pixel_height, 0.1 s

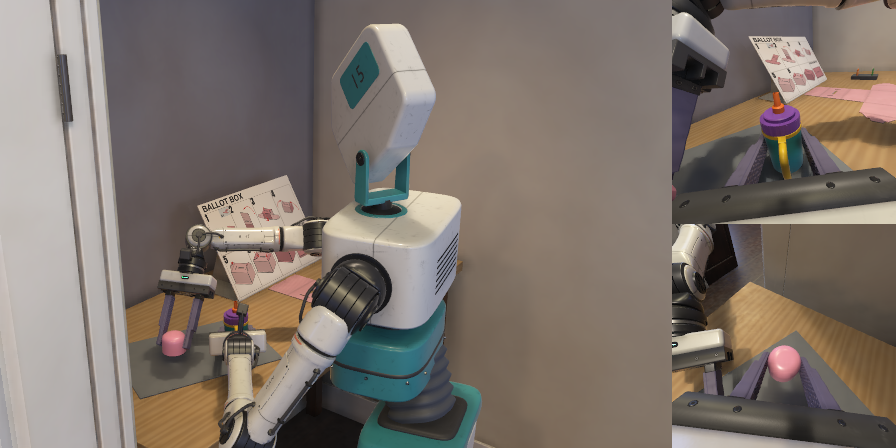R -363 831 1497, -14 77 -62, -98 -1 22, 54. L -232 859 1609, -15 30 94, 99 0 16, 58. Base. Camera 913, 1 33 94, 100 -2 0

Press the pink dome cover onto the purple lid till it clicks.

R184322116500509499490 L235330055500500500490 B500500500
